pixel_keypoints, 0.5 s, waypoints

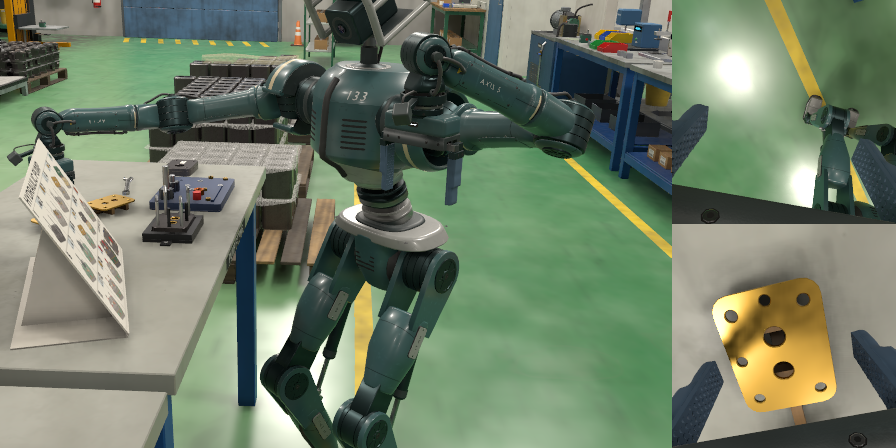R -683 -43 1800, -3 95 32, -85 -20 50, 98. L 130 -55 1168, -2 95 32, -76 -22 61, 110. Base. Camera 623, 3 -94 -33

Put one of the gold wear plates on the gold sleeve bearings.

R220412504 L585334500 B500500500
